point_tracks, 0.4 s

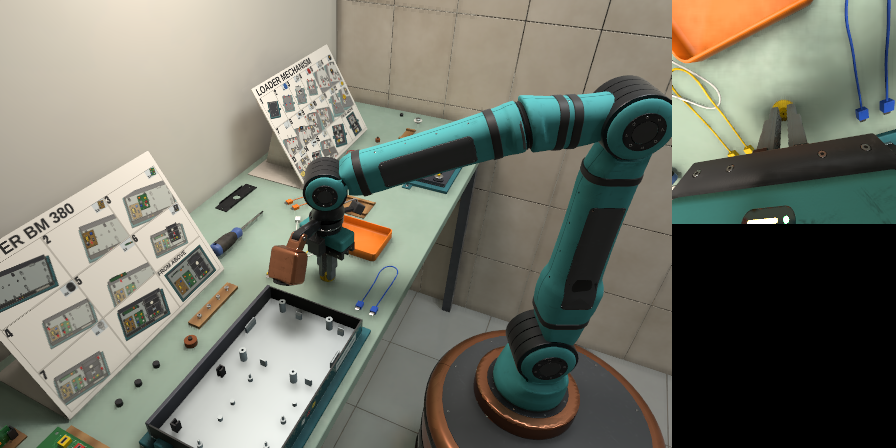R -19 104 1117, 0 81 59, 80 35 -48, 11. Base. Camera 1613, 0 -81 -59
0: (325.5, 226.4, 1.046)
1: (320.9, 267.9, 1.124)
2: (332.0, 273.4, 1.109)
base: (0.000, 0.000, 0.000)

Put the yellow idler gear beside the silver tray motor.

0: (339.8, 196.5, 1.046)
1: (334.6, 240.3, 1.123)
2: (344.9, 245.1, 1.110)
